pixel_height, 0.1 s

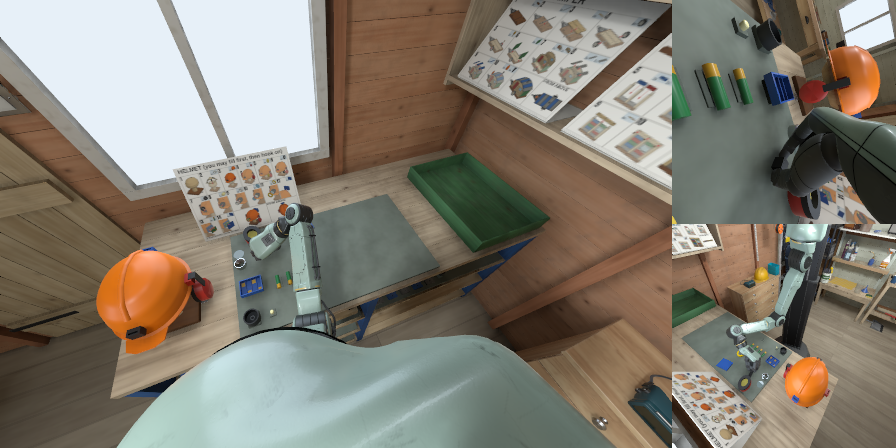R -274 749 455, -33 87 38, -75 0 -66, 8, tips 20 38 149, 21 77 151, 8 52 90, -13 48 80. Base. Head -36 52. Camera 780, 0 78 62, 100 0 0

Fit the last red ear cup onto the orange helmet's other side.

R265251029500500499492t499504500i501494499m500499500r500500500 B500500500 E501500
